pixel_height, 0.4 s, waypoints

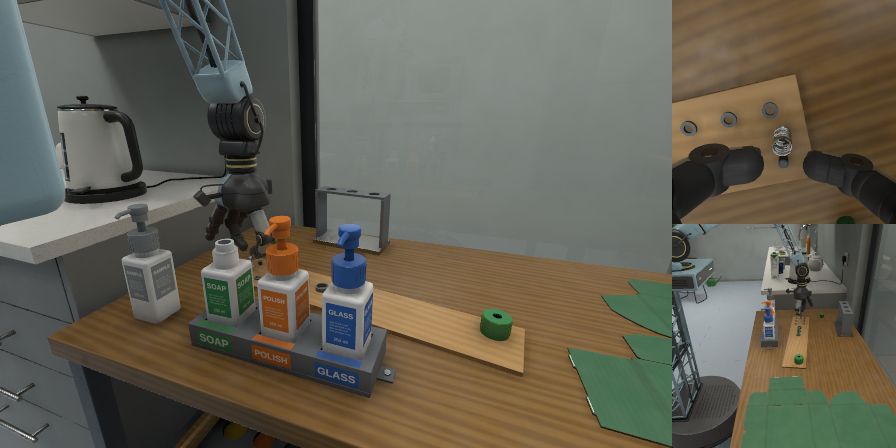R -188 291 670, 0 100 0, -70 0 71, 28, tips 0 -27 157, 30 125 157, 0 24 160, -30 124 157. Base. Camera 339, 0 32 95, 100 0 0

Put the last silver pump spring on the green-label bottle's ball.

R249262020501499500501t500500500i500500500m500500500r500500500 B500500500
